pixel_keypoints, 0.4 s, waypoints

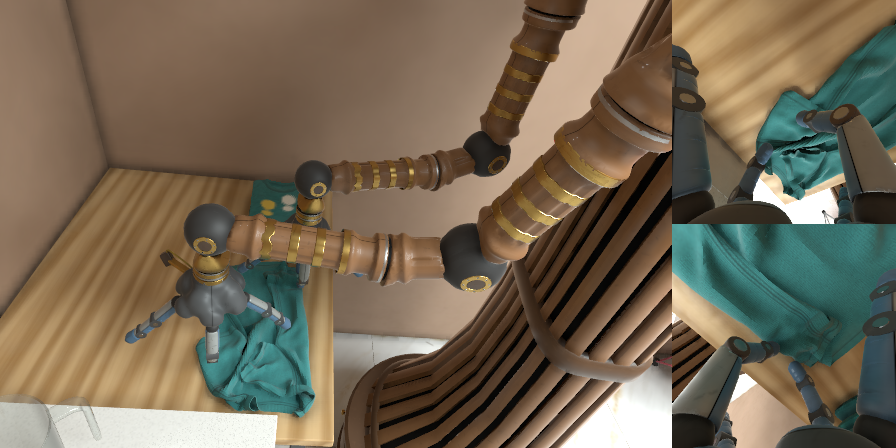R -89 128 1086, -15 79 60, -9 -62 78, 26, tips 0 -22 179, 144 0 160, 0 23 179, -146 0 158. L -246 220 861, -18 75 64, -23 -66 71, 56, tips 0 37 179, 144 0 160, 0 -38 179, -146 0 157. Camera 827, 12 -77 -63

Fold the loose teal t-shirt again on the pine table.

R472521501467583504467568498t500500500i503500497m500500500r500500499 L371604506372637508372688503t500500500i503500497m500500500r500500501
